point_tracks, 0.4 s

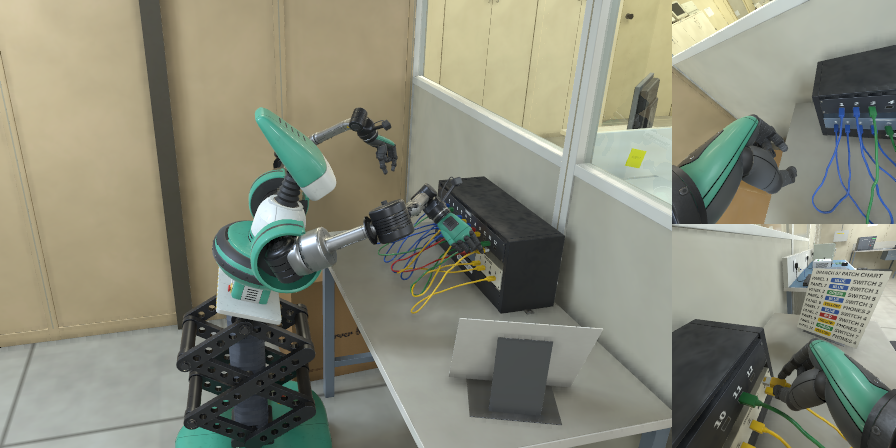R 421 72 1855, 64 65 41, 23 35 -91, 2, tips 15 35 125, 16 58 126, 7 45 62, -10 43 56, -22 42 51. L 186 -192 2192, 16 95 27, -66 31 -68, 14, tips 15 -26 124, 15 -67 125, 7 -43 74, -10 -40 66, -21 -39 59. Base. Camera 1776, 0 -91 -41
0: (454.8, 220.9, 1.806)
1: (475.8, 246.0, 1.866)
2: (479.1, 248.9, 1.845)
3: (0.015, 0.035, 0.125)
4: (0.016, 0.058, 0.126)
5: (0.007, 0.045, 0.062)
6: (-0.010, 0.043, 0.056)
7: (-0.022, 0.042, 0.051)
10: (383.3, 134.0, 2.159)
11: (385.2, 169.2, 2.180)
12: (391.2, 166.8, 2.203)
13: (0.015, -0.026, 0.124)
14: (0.015, -0.067, 0.125)
15: (0.007, -0.043, 0.074)
16: (-0.010, -0.040, 0.066)
17: (-0.021, -0.039, 0.059)
base: (0.000, 0.000, 0.000)

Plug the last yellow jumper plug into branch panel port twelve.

0: (457.9, 218.6, 1.809)
1: (478.1, 245.1, 1.866)
2: (481.0, 247.7, 1.848)
3: (0.017, 0.046, 0.121)
4: (0.018, 0.046, 0.122)
5: (0.006, 0.046, 0.062)
6: (-0.011, 0.043, 0.056)
7: (-0.021, 0.041, 0.051)
13: (0.015, -0.025, 0.125)
14: (0.015, -0.068, 0.125)
15: (0.006, -0.043, 0.073)
17: (-0.021, -0.040, 0.059)
